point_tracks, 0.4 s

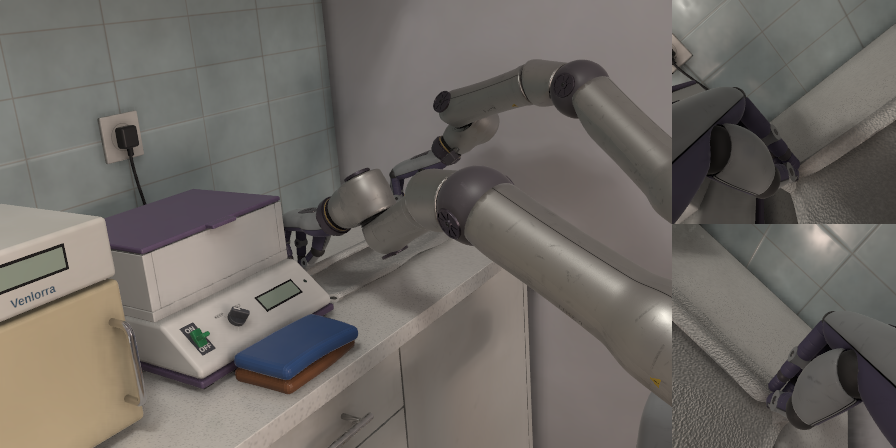R 148 -22 1616, -8 93 36, -91 -22 36, 0, tips 17 38 136, 23 54 138, 6 52 137, -12 53 134. L -65 73 1362, -19 82 53, 70 50 -51, 0, tips 16 -43 137, 22 -51 137, 5 -57 138, -12 -53 133. Camera 1368, -10 -96 -27
0: (410.8, 158.9, 1.572)
1: (408.6, 213.9, 1.612)
2: (399.8, 211.9, 1.619)
3: (0.017, 0.038, 0.136)
4: (0.023, 0.054, 0.138)
5: (0.006, 0.052, 0.137)
6: (-0.012, 0.053, 0.134)
10: (310.5, 208.0, 1.299)
11: (302.5, 266.6, 1.357)
12: (295.0, 260.8, 1.368)
13: (0.016, -0.043, 0.137)
14: (0.022, -0.051, 0.137)
15: (0.005, -0.057, 0.138)
16: (-0.012, -0.053, 0.133)

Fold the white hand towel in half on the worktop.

0: (409.5, 163.9, 1.579)
1: (406.8, 218.5, 1.618)
2: (398.1, 216.4, 1.626)
3: (0.020, 0.066, 0.124)
4: (0.022, 0.035, 0.128)
5: (0.005, 0.044, 0.133)
10: (308.7, 214.4, 1.304)
11: (300.7, 272.3, 1.363)
12: (293.1, 266.4, 1.374)
13: (0.020, -0.074, 0.122)
14: (0.021, -0.036, 0.130)
15: (0.005, -0.046, 0.133)
